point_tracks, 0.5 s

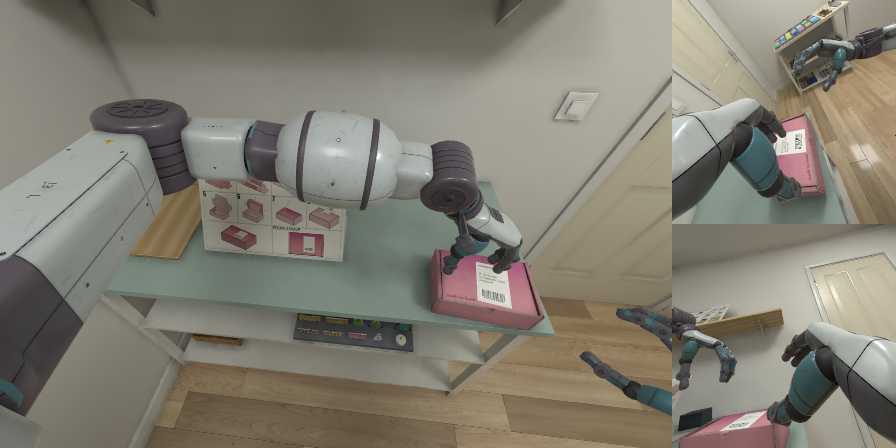R 510 213 521, -52 -45 72, 41 -88 -25, 82, tips 21 7 153, 30 109 154, 6 110 154. L 287 86 585, 0 68 73, -99 8 -7, 82, tips 21 -6 153, 30 -109 155, 6 -110 155. Base. Head 6 47. Camera 1484, 0 -68 -73
0: (706.1, 396.5, 0.434)
1: (592.7, 359.1, 0.534)
2: (629.1, 316.3, 0.508)
3: (0.021, 0.007, 0.153)
4: (0.030, 0.109, 0.154)
5: (0.006, 0.110, 0.154)
10: (497.4, 225.4, 0.497)
11: (449.3, 266.5, 0.581)
12: (496.8, 262.2, 0.588)
13: (0.021, -0.006, 0.153)
14: (0.030, -0.109, 0.155)
15: (0.006, -0.110, 0.155)
base: (0.000, 0.000, 0.000)
head: (0.101, 0.818)

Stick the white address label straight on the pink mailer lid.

0: (706.1, 397.5, 0.433)
1: (592.4, 359.9, 0.533)
2: (629.0, 316.9, 0.507)
3: (0.021, 0.006, 0.153)
5: (0.006, 0.109, 0.154)
13: (0.022, -0.007, 0.153)
